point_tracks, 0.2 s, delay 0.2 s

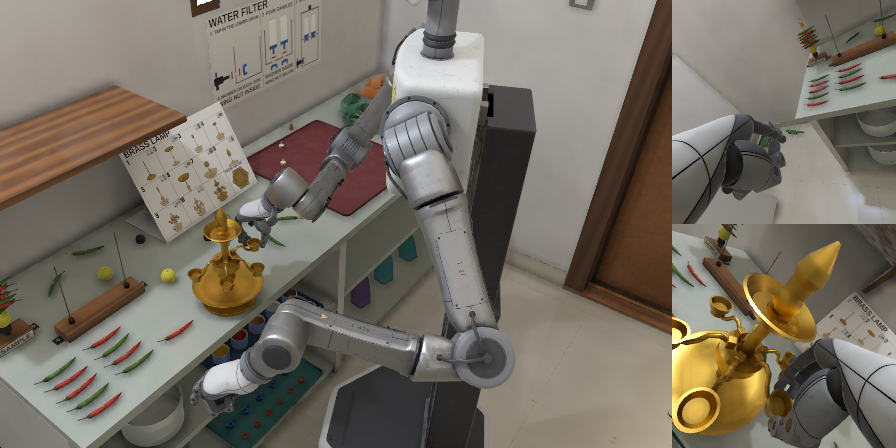R -217 47 1668, 3 75 67, -93 -23 30, 27, tips 15 30 133, 26 73 135, 7 73 135, -11 46 61. L -202 348 1174, -3 80 60, 100 4 -1, 0, tips 27 -85 102, 31 -119 131, 6 -43 70, -11 -41 64. Base. Camera 1189, 2 -80 -60
0: (248.2, 206.4, 1.588)
1: (261.5, 242.9, 1.661)
2: (245.7, 238.7, 1.675)
3: (0.015, 0.030, 0.133)
4: (0.026, 0.073, 0.135)
5: (0.007, 0.073, 0.135)
6: (-0.011, 0.046, 0.061)
10: (222.2, 366.0, 1.102)
11: (232.7, 408.7, 1.174)
12: (222.1, 408.2, 1.174)
13: (0.027, -0.085, 0.102)
14: (0.031, -0.119, 0.131)
15: (0.006, -0.043, 0.070)
16: (-0.011, -0.041, 0.064)
base: (0.000, 0.000, 0.000)

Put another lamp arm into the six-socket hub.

0: (248.6, 208.0, 1.592)
1: (259.5, 243.7, 1.667)
2: (248.4, 240.6, 1.677)
3: (0.012, 0.040, 0.131)
4: (0.025, 0.068, 0.134)
5: (0.007, 0.067, 0.133)
6: (-0.012, 0.046, 0.060)
10: (222.3, 365.9, 1.102)
11: (232.8, 408.5, 1.174)
12: (222.2, 408.1, 1.174)
13: (0.027, -0.085, 0.103)
14: (0.031, -0.118, 0.131)
15: (0.006, -0.043, 0.069)
16: (-0.011, -0.041, 0.065)
